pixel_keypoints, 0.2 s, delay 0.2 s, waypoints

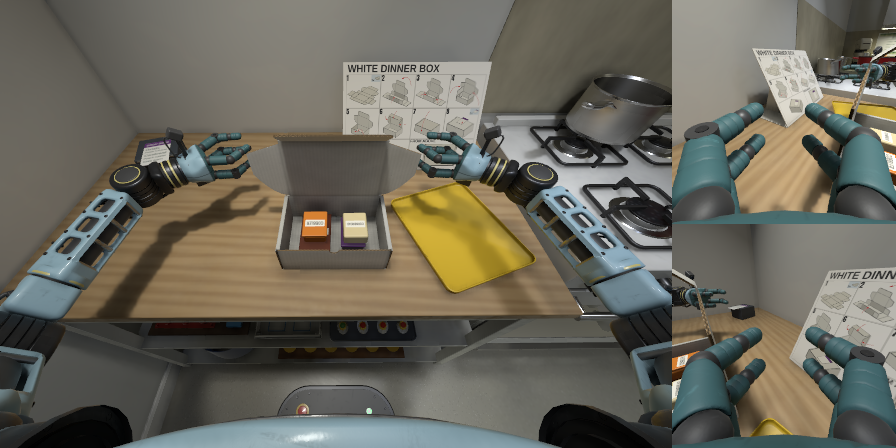R 210 -176 575, -83 -43 35, 55 -65 52, 40, tips 18 -28 131, 19 28 131, -19 28 131, -19 -28 131. L -219 -174 574, 83 -44 35, 56 65 -51, 39, tips 19 28 131, 19 -27 131, -19 -28 131, -19 27 131. Base. Head 0 52. Camera 1372, 0 -61 -79

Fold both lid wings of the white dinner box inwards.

R639421482579404480591382487t500500500i500500500m500500500r500500500 L355423484414405480404383487t500499500i500500500m500500500r500499500 B500500500 E495501
